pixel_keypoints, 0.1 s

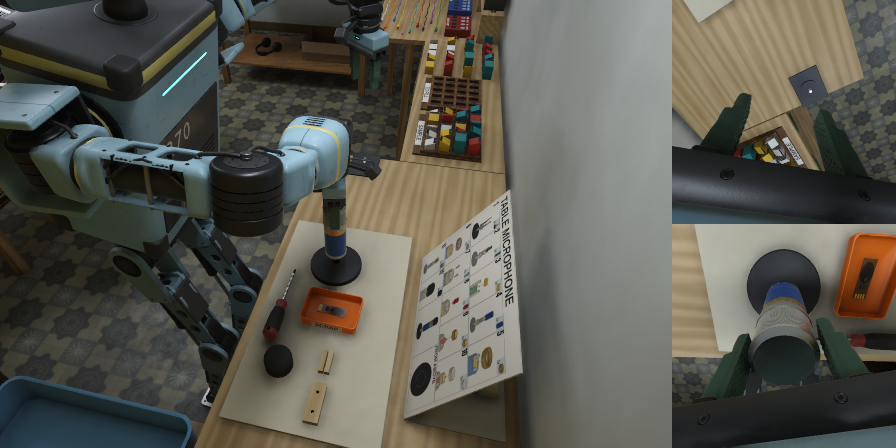R -3 -23 1004, 2 71 71, 3 71 -71, 60. L 69 -352 1080, 3 71 71, -60 -55 58, 60. Base. Camera 889, -2 -70 -71

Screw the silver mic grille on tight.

R496421500494468497501500503 L528208501 B500500500
